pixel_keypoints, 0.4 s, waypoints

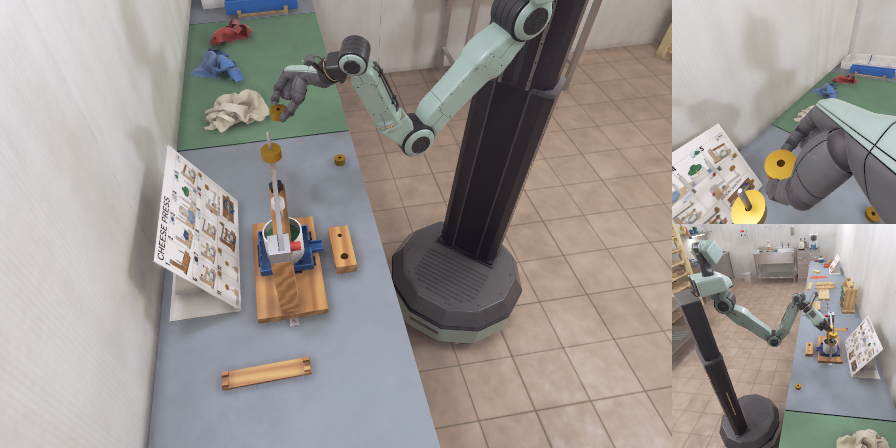R -150 -305 1250, -53 75 40, -47 -65 59, 24, tips 19 27 148, 20 86 149, 8 54 75, -14 51 67. Base. Camera 1969, -3 -66 -75

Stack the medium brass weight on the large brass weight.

R451280469433348468428340460t502525494i504475493m500500500r500500500 B500500500
